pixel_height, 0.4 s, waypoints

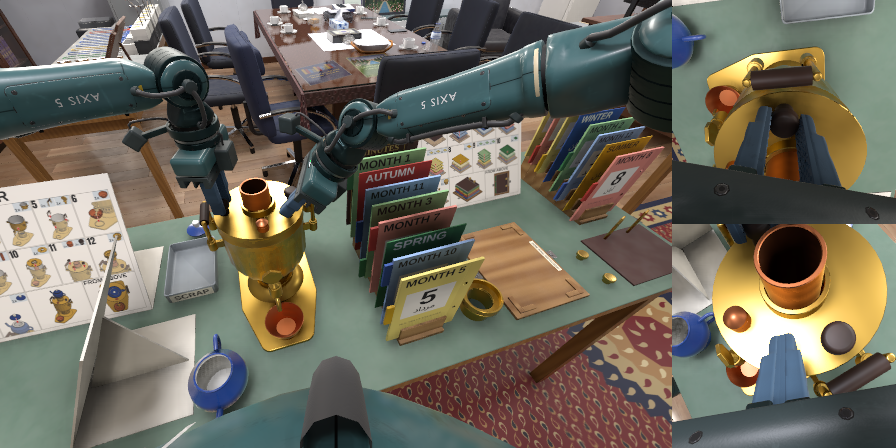R -86 361 403, -61 79 7, 8 -2 100, 0. L -202 349 408, 0 100 1, 4 -1 100, 23. Base. Head 0 45. Camera 611, 0 70 71, 100 0 0

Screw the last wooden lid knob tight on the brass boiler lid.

R288211244499500499500 L220201262500532500477 B500500500 E501500
